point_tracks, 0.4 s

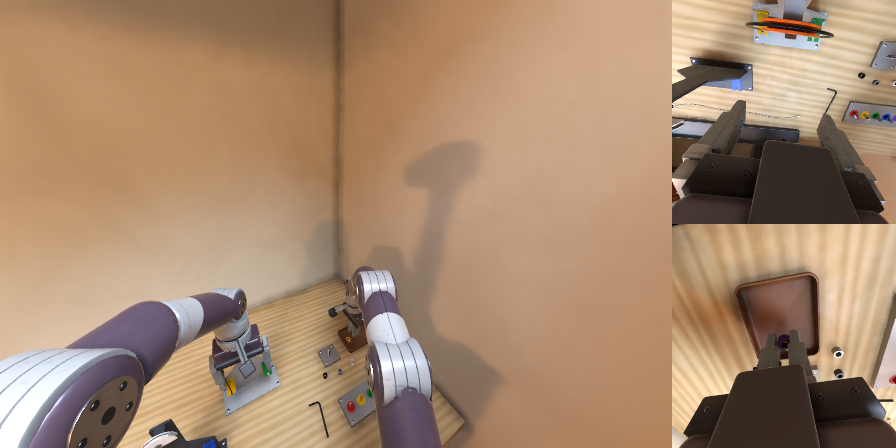R 69 418 879, 0 90 45, 52 38 -77, 15. L -220 361 547, 0 89 45, 90 -20 39, 94. Base. Camera 818, 0 -89 -45
0: (353.8, 307.1, 0.825)
1: (350.1, 326.1, 0.892)
2: (355.3, 332.8, 0.865)
10: (235.1, 338.2, 0.493)
11: (268.6, 360.6, 0.569)
12: (219.2, 381.8, 0.525)
base: (0.000, 0.000, 0.000)

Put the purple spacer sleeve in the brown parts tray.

0: (353.5, 310.3, 0.832)
1: (350.2, 329.4, 0.897)
2: (354.6, 335.2, 0.874)
10: (235.1, 338.2, 0.493)
11: (268.6, 360.5, 0.569)
12: (219.2, 381.7, 0.525)
